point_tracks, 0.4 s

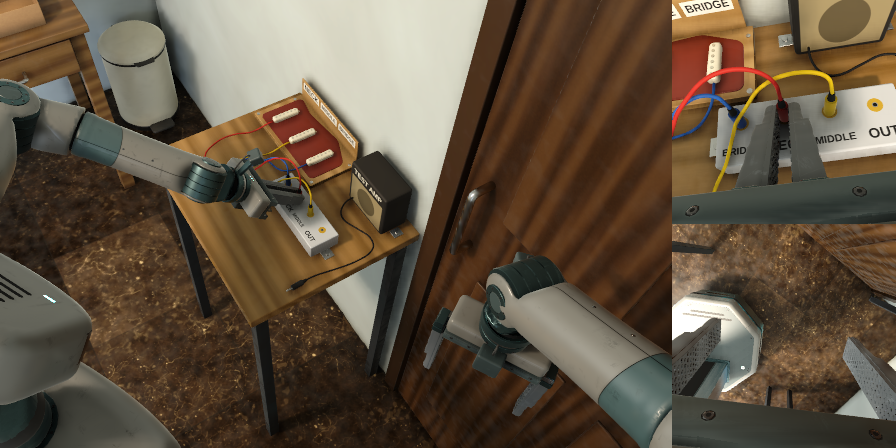R 199 226 908, -4 58 81, 87 42 -26, 128. L -89 -61 1367, 60 8 79, 53 70 -47, 11. Base. Camera 1135, 4 -58 -81
0: (494.3, 344.8, 0.811)
1: (426.9, 355.7, 0.927)
2: (522.1, 405.7, 0.889)
10: (255.1, 188.3, 1.272)
11: (297.6, 199.9, 1.360)
12: (290.5, 190.2, 1.375)
base: (0.000, 0.000, 0.000)

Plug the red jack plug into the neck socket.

0: (494.3, 345.1, 0.810)
1: (426.8, 355.9, 0.927)
2: (522.1, 406.0, 0.889)
10: (255.3, 188.0, 1.271)
11: (299.5, 202.0, 1.356)
12: (288.9, 187.7, 1.377)
base: (0.000, 0.000, 0.001)
